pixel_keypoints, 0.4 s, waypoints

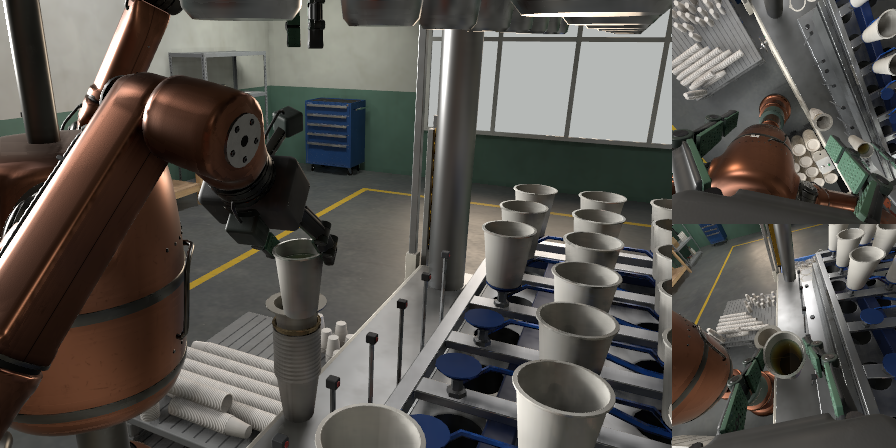R -48 30 708, 23 41 88, 95 9 -29, 66. L -58 -317 1006, 0 95 32, 31 30 -90, 138. Camera 455, 0 -95 -32

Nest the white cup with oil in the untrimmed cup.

R464470715430523663483519714 L466135501479237500457235500
